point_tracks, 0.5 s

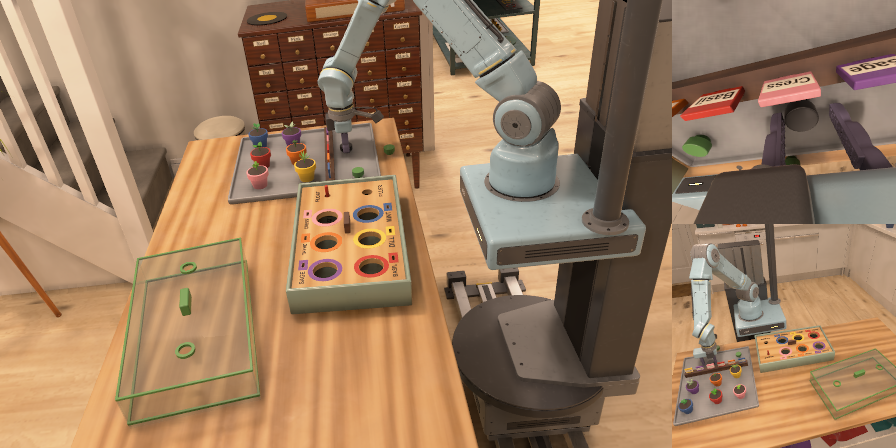R 26 -205 1570, 12 81 57, -3 -57 82, 46. Base. Camera 760, -11 -81 -57
0: (339.9, 104.0, 1.502)
1: (345.5, 151.7, 1.543)
2: (344.4, 140.3, 1.597)
base: (0.000, 0.000, 0.000)

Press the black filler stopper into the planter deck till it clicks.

0: (340.0, 103.7, 1.501)
1: (345.3, 149.3, 1.553)
2: (344.6, 142.0, 1.587)
